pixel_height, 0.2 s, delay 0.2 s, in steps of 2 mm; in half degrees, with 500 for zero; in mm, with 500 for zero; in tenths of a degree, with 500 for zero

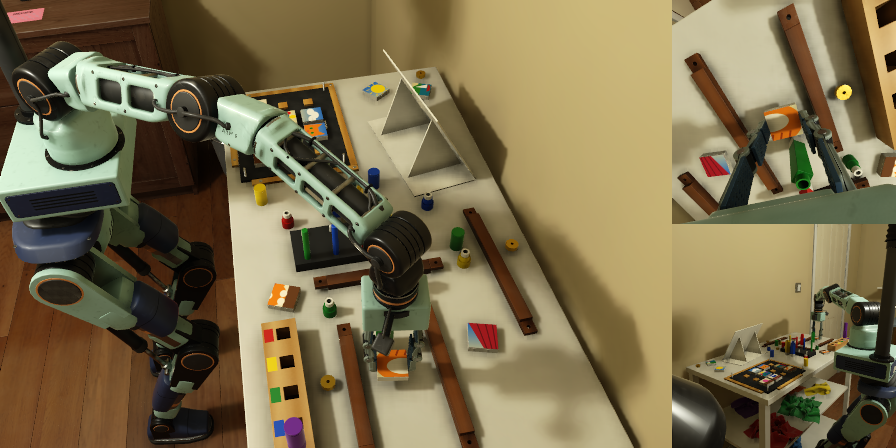R 55 876 517, 0 100 0, -100 0 0, 49. Base. Camera 1730, -3 73 68, 100 4 0

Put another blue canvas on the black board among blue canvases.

R383320470500492501492 B500500500
